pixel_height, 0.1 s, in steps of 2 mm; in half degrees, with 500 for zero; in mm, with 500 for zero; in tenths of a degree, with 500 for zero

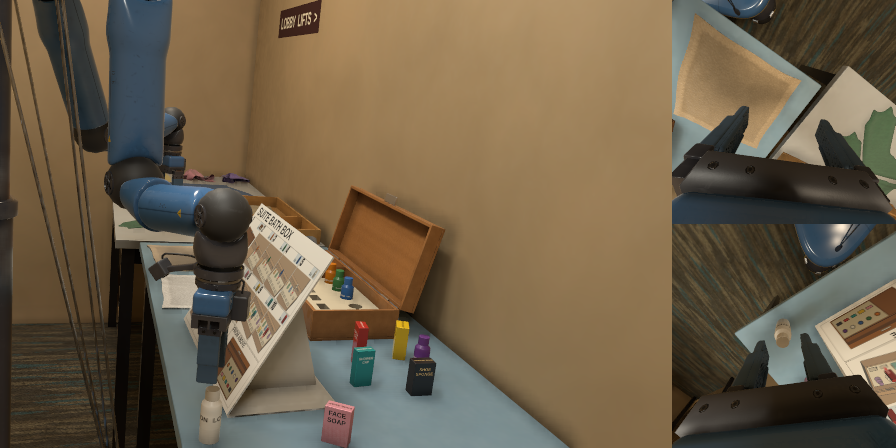R -134 408 873, 0 100 0, 2 0 100, 46. L -460 362 1887, 0 100 0, -66 0 75, 94. Base. Camera 1344, 2 20 98, 99 -11 0

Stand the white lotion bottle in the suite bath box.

R211367466 L166195491 B500500500
